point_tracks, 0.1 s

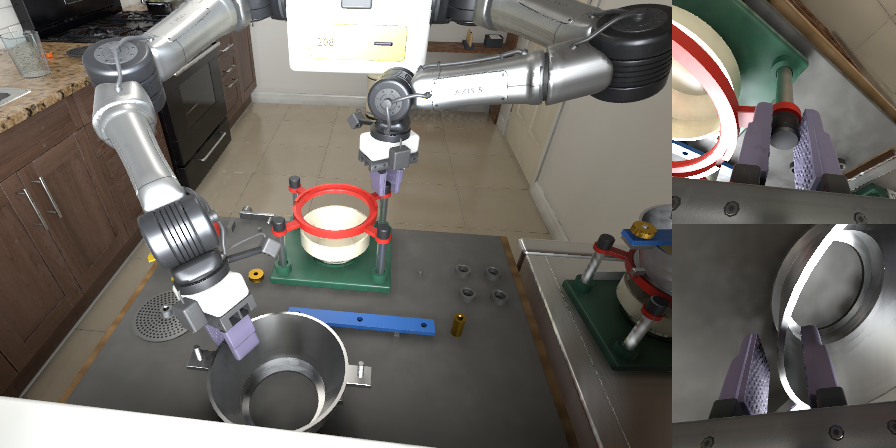R -137 160 553, 30 87 38, 74 4 -67, 28. L 94 -75 767, 0 80 61, 92 -24 31, 20. Base. Camera 549, 0 -79 -61
0: (197.8, 267.0, 0.507)
1: (225.7, 335.6, 0.569)
2: (245.9, 343.7, 0.537)
10: (389.8, 124.0, 0.694)
11: (393.7, 181.4, 0.773)
12: (375.0, 185.7, 0.761)
base: (0.000, 0.000, 0.000)

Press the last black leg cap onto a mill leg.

0: (197.7, 266.9, 0.507)
1: (225.7, 335.6, 0.569)
2: (245.9, 343.6, 0.537)
10: (389.9, 120.8, 0.690)
11: (389.3, 179.7, 0.766)
12: (380.0, 181.9, 0.760)
